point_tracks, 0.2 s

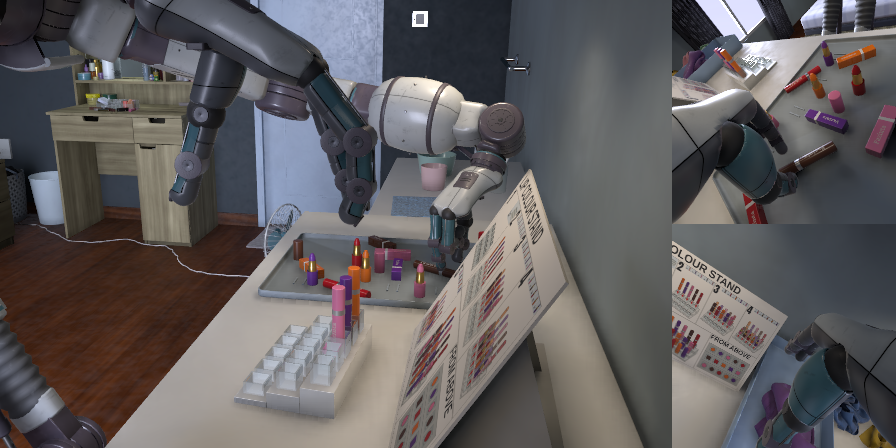R -55 -27 529, 0 96 29, 97 7 -22, 119, tips 21 -14 152, 30 130 154, 6 130 155. L 209 60 1217, -2 95 32, 66 -22 72, 16, tips 21 -33 153, 23 -84 155, 8 -54 93. Base. Camera 462, 0 -96 -30
0: (261.4, 33.0, 0.494)
1: (185.8, 184.6, 0.544)
2: (351.6, 194.3, 0.513)
3: (0.021, -0.014, 0.152)
4: (0.030, 0.130, 0.154)
5: (0.006, 0.130, 0.155)
10: (454.1, 192.9, 1.179)
11: (454.1, 253.3, 1.230)
12: (443.6, 258.4, 1.204)
13: (0.021, -0.033, 0.153)
14: (0.023, -0.084, 0.155)
15: (0.008, -0.054, 0.093)
base: (0.000, 0.000, 0.000)

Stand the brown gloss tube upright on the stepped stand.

0: (261.0, 32.7, 0.493)
1: (185.5, 184.4, 0.544)
2: (351.3, 194.1, 0.513)
10: (454.0, 194.3, 1.180)
11: (454.0, 254.6, 1.230)
12: (443.6, 259.7, 1.205)
13: (0.021, -0.032, 0.153)
14: (0.023, -0.084, 0.154)
15: (0.009, -0.054, 0.092)
